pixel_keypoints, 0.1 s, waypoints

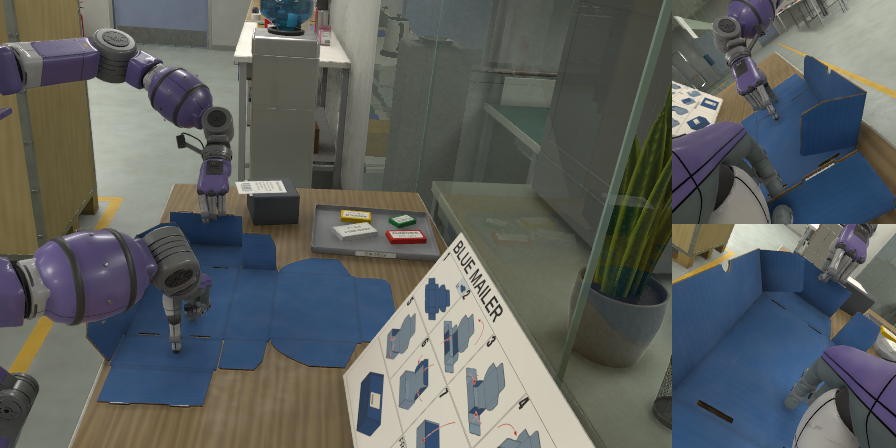R -256 176 1038, -7 90 43, 6 -43 90, 51, tips 15 1 124, 14 90 126, 6 44 73, -10 40 65. L -273 1 1308, -6 96 29, -13 -29 95, 0, tips 18 -37 104, 19 -56 105, 6 -43 69, -10 -41 61. Base. Camera 636, 8 -90 -42

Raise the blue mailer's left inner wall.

R345570507342681502354643506t500500500i501504500m500500500r500500499 L372418499373496503373501503t500494498i500506498m500500499r500500499
